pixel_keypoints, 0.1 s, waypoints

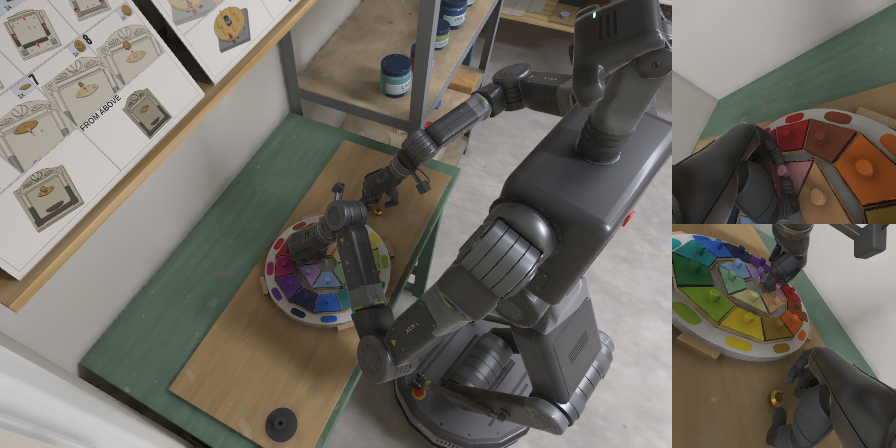R 115 -41 1267, 6 57 82, -98 19 -6, 20, tips 17 22 106, 17 71 107, 6 43 74, -10 41 66, -21 39 60. L -71 84 1185, 6 58 82, 100 -2 -5, 9, tips 18 -29 107, 18 -62 107, 7 -44 64, -10 -43 56, -22 -42 51. Base. Camera 1051, -6 -57 -82

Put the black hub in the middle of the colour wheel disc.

R541434500549474500532478500t500500500i499500500m500500500r500500499l500500500 L466508500480547499463548500t498510500i498486500m500500505r500502506l500501503 B500500500
